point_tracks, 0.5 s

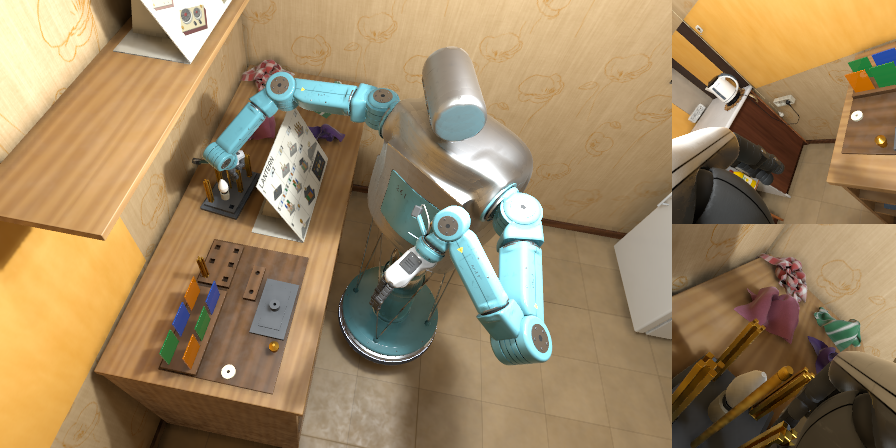R -351 -179 1503, -5 57 82, 30 -78 55, 3, tips 14 36 124, 15 61 126, 6 45 62. L 134 152 987, -7 57 82, 77 -49 41, 96, tips 15 12 123, 21 -106 124, 4 -106 125. Base. Camera 1271, 7 -57 -82
0: (231.3, 148.6, 1.404)
1: (235.0, 174.9, 1.496)
2: (237.8, 170.4, 1.509)
3: (0.014, 0.036, 0.124)
4: (0.015, 0.061, 0.126)
5: (0.006, 0.045, 0.062)
10: (402.3, 262.3, 0.889)
11: (409.6, 274.5, 1.011)
12: (374.1, 302.0, 0.963)
13: (0.015, 0.012, 0.123)
14: (0.021, -0.106, 0.124)
15: (0.004, -0.106, 0.125)
base: (0.000, 0.000, 0.000)

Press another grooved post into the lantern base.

0: (229.6, 141.2, 1.371)
1: (233.0, 169.9, 1.460)
2: (237.0, 162.7, 1.480)
3: (0.015, 0.024, 0.124)
4: (0.015, 0.071, 0.125)
5: (0.006, 0.043, 0.065)
10: (402.6, 262.6, 0.889)
11: (409.9, 274.7, 1.011)
12: (374.4, 302.2, 0.963)
